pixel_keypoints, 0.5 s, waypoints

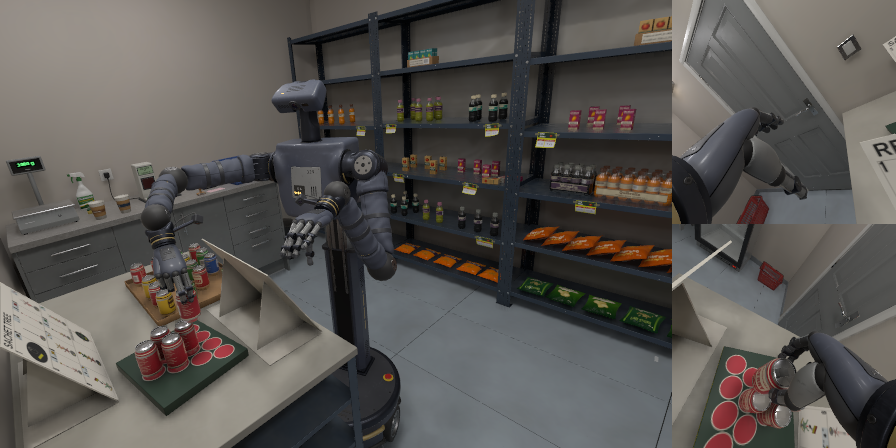R -405 188 973, 10 93 35, 50 26 -83, 45, tips 15 16 125, 24 77 125, 6 76 125, -10 42 56, -22 42 50. L -90 80 873, -18 97 -19, 42 25 87, 96, tips 15 12 123, 21 -106 124, 4 -106 125, -13 -107 122, -28 -104 102. Base. Camera 694, -9 -93 -34

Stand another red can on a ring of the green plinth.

R343565481354617478352632485t502527494i499486498m499487497r500500500l501499500 L472477500474553500449541500 B500500500
